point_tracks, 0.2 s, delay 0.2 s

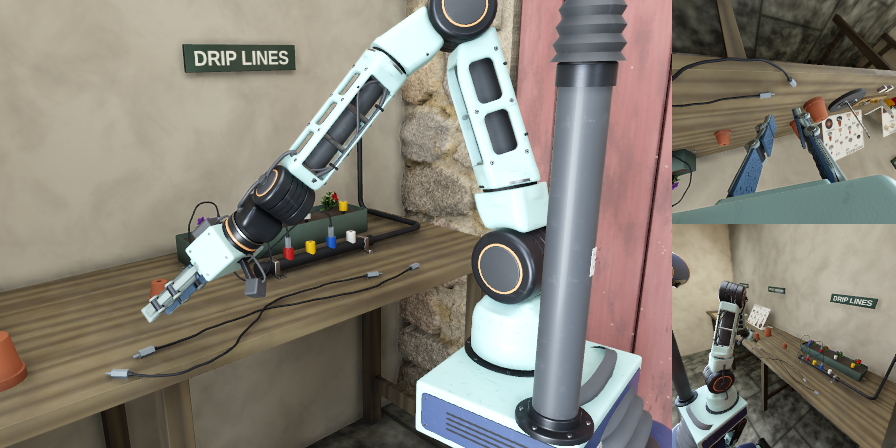R -274 129 885, -72 60 35, -35 13 -93, 32. Base. Camera 471, -2 -96 -27
0: (211.3, 260.4, 0.844)
1: (173.3, 299.9, 0.910)
2: (152.5, 308.6, 0.861)
base: (0.000, 0.000, 0.000)

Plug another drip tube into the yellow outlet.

0: (195.2, 299.2, 0.837)
1: (154.3, 335.1, 0.900)
2: (137.3, 350.6, 0.850)
